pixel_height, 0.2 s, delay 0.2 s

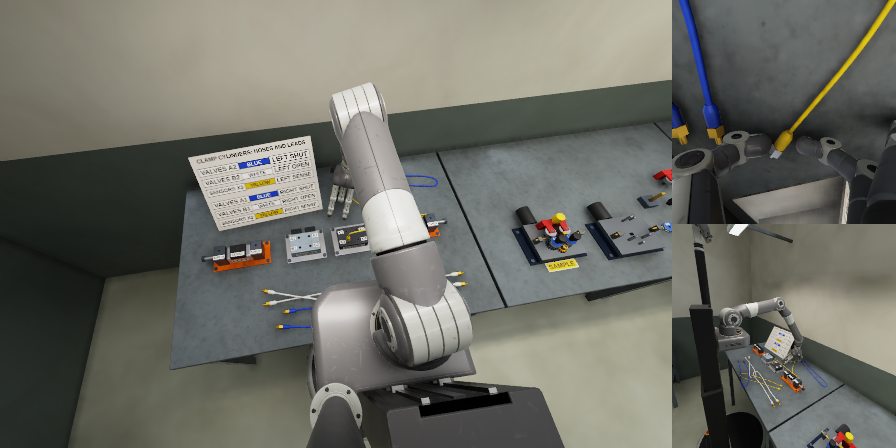R 22 975 672, -15 99 1, -16 -2 -99, 27, tips 0 -26 157, 30 124 157, 0 24 160, -30 124 157. Base. Head -7 62. Camera 979, 0 88 47, 100 0 0

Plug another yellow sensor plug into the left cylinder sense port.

R340191003500500500489t500505500i500500500m500495500r500501500 B500500500 E499500
